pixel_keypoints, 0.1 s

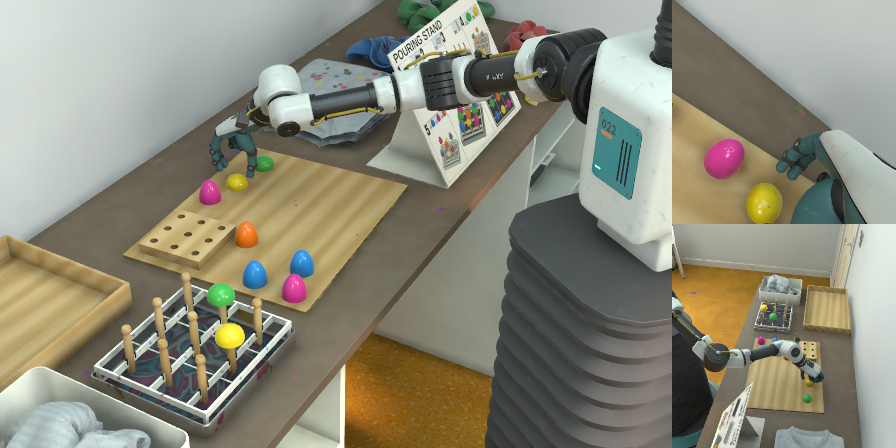R -203 -114 1921, 0 83 56, -87 -27 41, 52, tips 15 13 124, 24 80 125, 6 81 125, -10 40 66, -22 39 59. Base. Camera 1025, 0 -83 -56

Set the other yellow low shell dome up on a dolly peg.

R396338501413423502386411500t500500500i500501500m500499500r500500500l500500499 B500500500
